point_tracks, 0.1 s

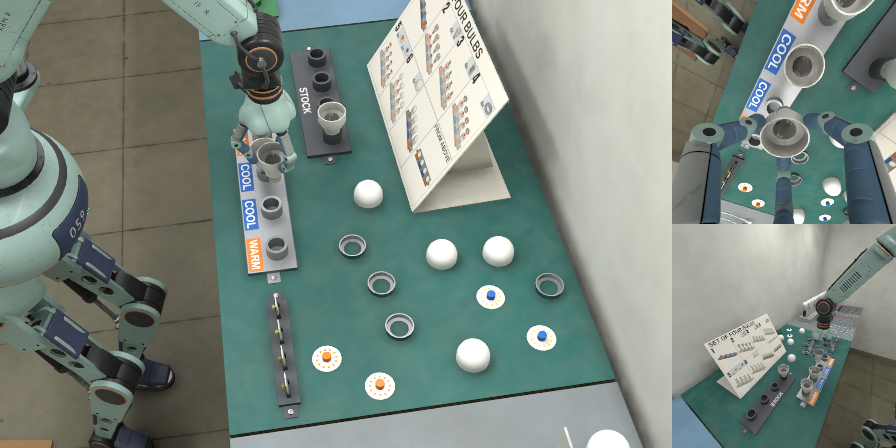R -114 -123 1532, 2 62 78, 99 -13 8, 50, tips 0 -32 146, 29 17 146, -29 16 146. Base. Camera 1265, -2 -62 -78
0: (265.4, 104.7, 1.438)
1: (251.3, 156.3, 1.529)
2: (290.4, 151.4, 1.535)
3: (0.000, -0.032, 0.146)
4: (0.029, 0.017, 0.146)
5: (-0.029, 0.016, 0.146)
base: (0.000, 0.000, 0.000)

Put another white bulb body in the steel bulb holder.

0: (261.1, 122.7, 1.444)
1: (251.5, 172.5, 1.536)
2: (282.1, 168.6, 1.540)
3: (0.000, -0.024, 0.144)
4: (0.018, 0.010, 0.143)
5: (-0.019, 0.011, 0.143)
